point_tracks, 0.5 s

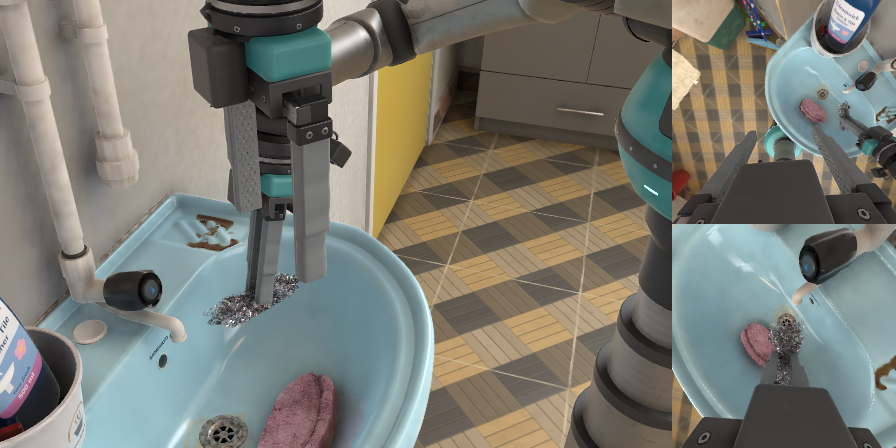R -84 71 789, -13 94 31, -49 -33 80, 15. L -39 1 472, 0 83 56, -51 -48 71, 80. Camera 1365, 0 -83 -56
0: (269.0, 182.8, 0.752)
1: (264.8, 293.9, 0.775)
2: (252.0, 281.3, 0.803)
10: (266.1, 48.4, 0.405)
11: (243.8, 189.8, 0.508)
12: (313.3, 263.7, 0.437)

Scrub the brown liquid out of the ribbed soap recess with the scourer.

0: (258.6, 131.2, 0.794)
1: (242.6, 229.9, 0.839)
2: (246.4, 217.3, 0.866)
10: (266.3, 48.1, 0.405)
11: (243.9, 189.6, 0.508)
12: (313.3, 263.4, 0.437)
